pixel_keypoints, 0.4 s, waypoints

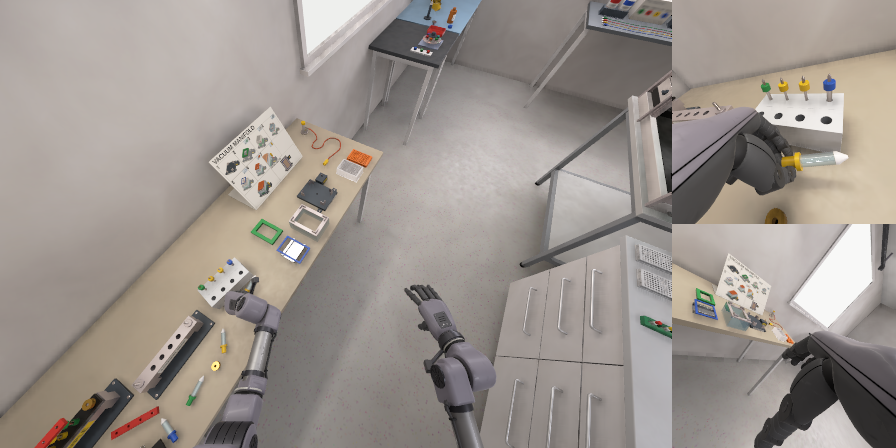R 255 269 717, -9 15 98, -25 -96 12, 96, tips 15 -12 123, 26 105 124, 5 106 125, -16 106 122, -40 102 103. L -357 277 883, 4 18 98, 100 -1 -4, 8, tips 15 -35 124, 22 -61 126, 5 -56 124, -12 -42 58, -27 -39 53. Base. Head 0 62. Camera 968, 0 -47 -88

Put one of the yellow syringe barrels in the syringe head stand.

R598638500583651500573597500t500500500 L394609496411602497407602497t501493498i499508498m500499500r500499498l500500499 B500500500
